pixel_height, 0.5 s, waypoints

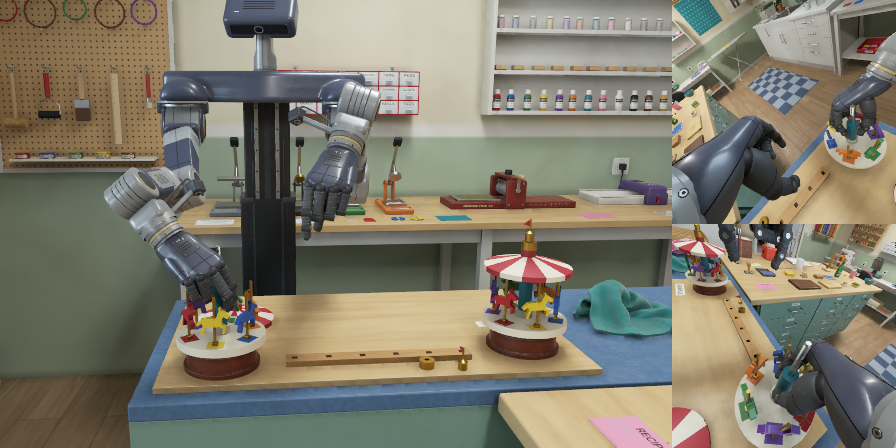R -194 346 976, 27 93 25, 72 -2 -70, 15, tips 15 31 124, 23 59 125, 6 64 125, -10 42 58, -22 41 53. L -37 216 979, -17 98 4, 25 0 97, 30, tips 15 -15 124, 15 -78 125, 6 -44 75, -9 -40 66, -21 -39 59. Base. Camera 470, 0 21 98, 100 -1 0

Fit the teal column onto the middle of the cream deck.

R221301124500500500509t500496500i500505500m500505500r500500500l500499500 L312227254500500500499t500500500i500500500m500500500r500499500l500500500 B500500500
